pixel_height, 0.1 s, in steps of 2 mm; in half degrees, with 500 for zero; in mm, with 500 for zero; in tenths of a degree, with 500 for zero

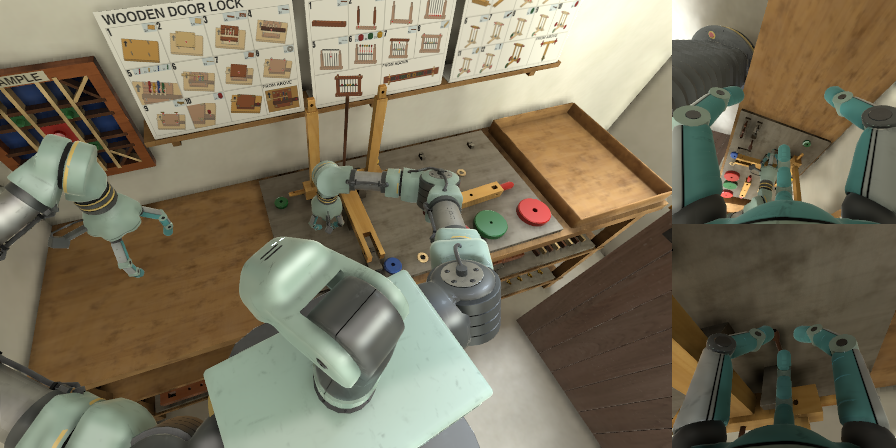R -21 905 618, -5 100 7, -90 -8 42, 28, tips 0 -22 147, 18 11 147, -19 11 147. L -396 611 355, 0 100 0, -96 0 29, 100, tips 0 58 147, 50 -29 147, -50 -29 147. Base. Camera 1780, 1 83 56, 100 -2 0

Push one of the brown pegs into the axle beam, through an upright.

R325221438497525500501t500500500i500500500m500500500 L139245584500500500501t500501500i500500500m500500500 B500500500
